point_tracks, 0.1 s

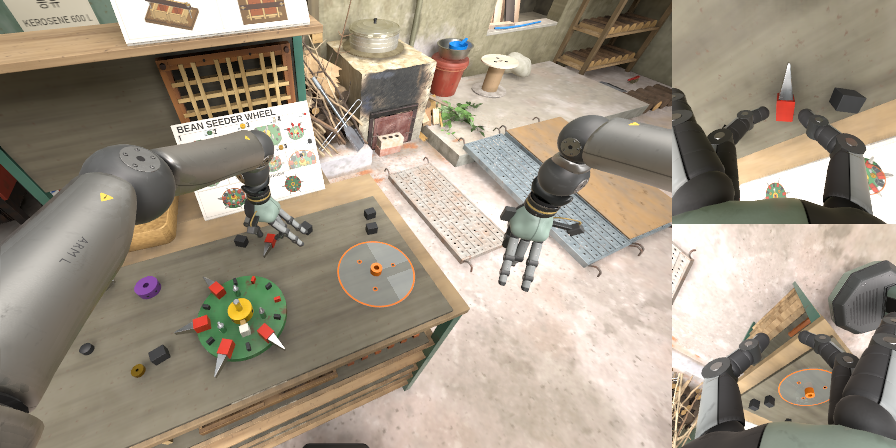R 416 66 724, 0 67 74, -29 71 -64, 33, tips 0 -26 145, 23 102 129, 0 25 146, -23 101 131. L -195 30 862, -1 66 75, -98 -14 11, 34, tips 0 26 145, 23 -103 129, 0 -25 146, -23 -101 131. Base. Head 0 48. Camera 727, 0 -67 -75
0: (531.6, 216.2, 0.634)
1: (506.3, 241.8, 0.741)
2: (508.1, 258.8, 0.707)
3: (0.000, -0.026, 0.145)
4: (0.023, 0.102, 0.129)
5: (0.000, 0.025, 0.146)
6: (-0.023, 0.101, 0.131)
10: (260.1, 203.7, 0.772)
11: (258.5, 232.0, 0.864)
12: (276.3, 234.7, 0.859)
13: (0.000, 0.026, 0.145)
14: (0.023, -0.103, 0.129)
15: (0.000, -0.025, 0.146)
16: (-0.023, -0.101, 0.131)
base: (0.000, 0.000, 0.000)
head: (0.001, 0.837)

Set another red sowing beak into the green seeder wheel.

0: (531.6, 216.1, 0.634)
1: (506.3, 241.8, 0.741)
2: (508.1, 258.8, 0.707)
3: (0.000, -0.027, 0.145)
5: (0.000, 0.024, 0.146)
6: (-0.023, 0.104, 0.128)
10: (261.1, 207.6, 0.783)
11: (260.1, 235.1, 0.876)
12: (276.4, 237.6, 0.870)
13: (0.000, 0.024, 0.145)
14: (0.023, -0.102, 0.130)
15: (0.000, -0.022, 0.146)
16: (-0.023, -0.103, 0.129)
